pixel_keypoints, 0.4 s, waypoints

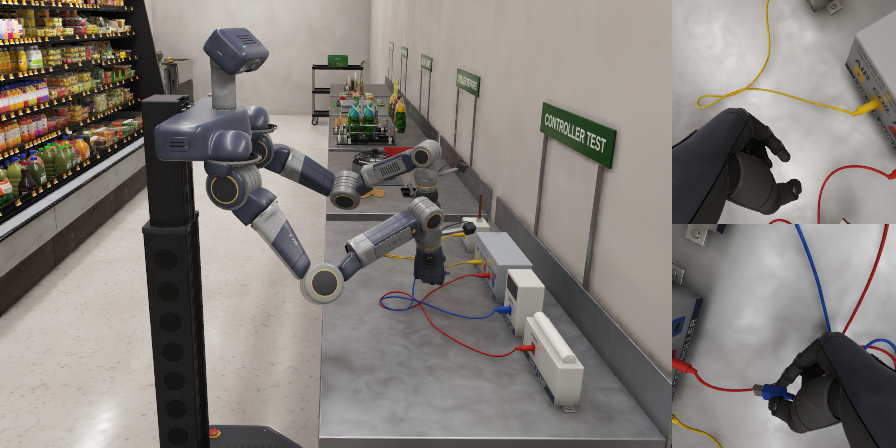R 271 128 1722, 23 19 95, -3 98 -19, 1, tips 16 36 124, 16 59 126, 7 45 62, -10 43 56, -22 42 51. L 276 37 1828, 12 96 -26, 8 -27 -96, 11, tips 15 -28 125, 15 -65 126, 7 -44 74, -10 -41 66, -21 -39 60. Base. Camera 706, 1 -95 -30

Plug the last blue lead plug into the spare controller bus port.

R586578505606570495606578498t501509497i501491497r500500500l501499500 L590458500598515498596520502t500500500i500500500m500500500r500500500l500500500 B500500500
